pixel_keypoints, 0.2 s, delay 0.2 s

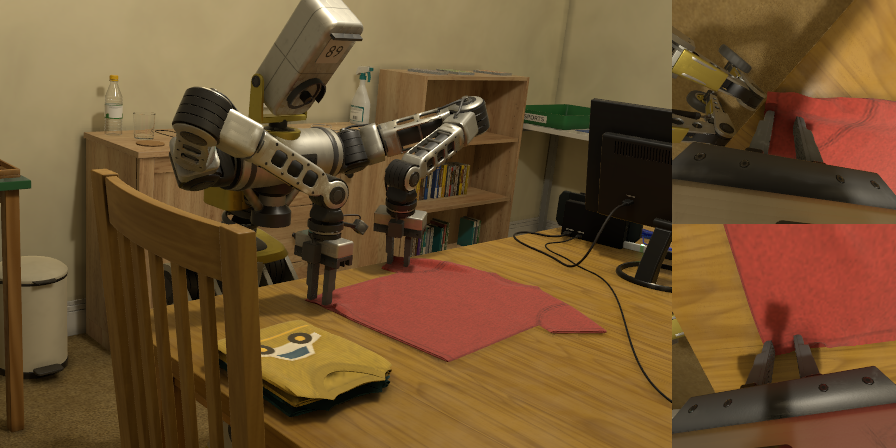R -32 140 1582, -8 97 25, 75 23 -62, 28. L 143 81 1857, -1 90 44, 94 15 -30, 28. Base. Camera 1302, 8 -96 -25

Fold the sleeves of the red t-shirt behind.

R489519499477603497491611501 L564482500569555501554550499
